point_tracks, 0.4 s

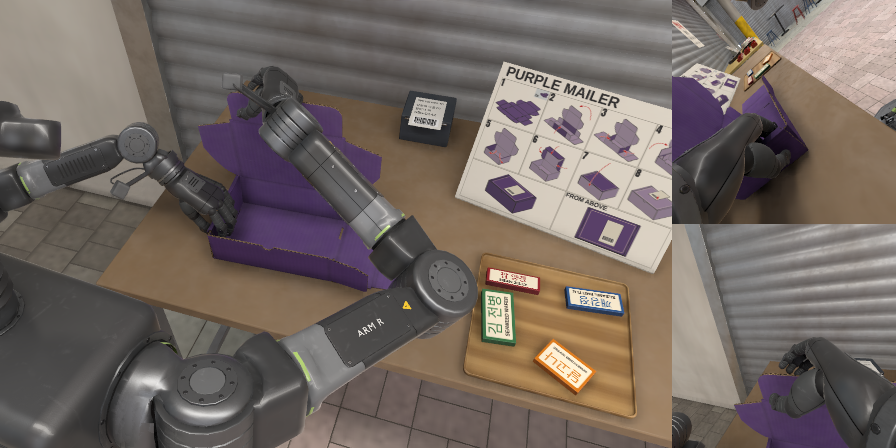R -153 -220 979, -60 6 80, 37 -86 34, 40, tips 15 19 125, 21 74 125, 4 74 125, -12 75 121, -27 75 109. L -248 19 1103, 10 72 69, -94 -17 31, 3, tips 16 -50 121, 21 -69 125, 4 -67 125, -12 -66 121, -27 -67 109. Base. Camera 1651, 1 -68 -74
0: (283.9, 80.4, 0.883)
1: (241.1, 112.2, 0.969)
2: (255.4, 85.4, 0.989)
3: (0.015, 0.019, 0.125)
4: (0.021, 0.074, 0.125)
5: (0.004, 0.074, 0.125)
6: (-0.012, 0.075, 0.121)
7: (-0.027, 0.075, 0.109)
10: (194.0, 186.4, 1.020)
11: (205.6, 231.4, 1.106)
12: (215.5, 233.4, 1.099)
13: (0.016, -0.050, 0.121)
14: (0.021, -0.069, 0.125)
15: (0.004, -0.067, 0.125)
16: (-0.012, -0.066, 0.121)
17: (-0.027, -0.067, 0.109)
base: (0.000, 0.000, 0.000)

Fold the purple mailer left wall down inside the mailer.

0: (284.5, 80.8, 0.884)
1: (241.4, 112.4, 0.969)
2: (255.8, 85.5, 0.990)
5: (0.004, 0.075, 0.125)
7: (-0.027, 0.076, 0.109)
10: (211.8, 192.3, 1.020)
11: (207.0, 232.9, 1.109)
12: (216.1, 236.4, 1.106)
13: (0.016, -0.071, 0.110)
14: (0.021, -0.049, 0.118)
15: (0.005, -0.056, 0.120)
16: (-0.012, -0.059, 0.118)
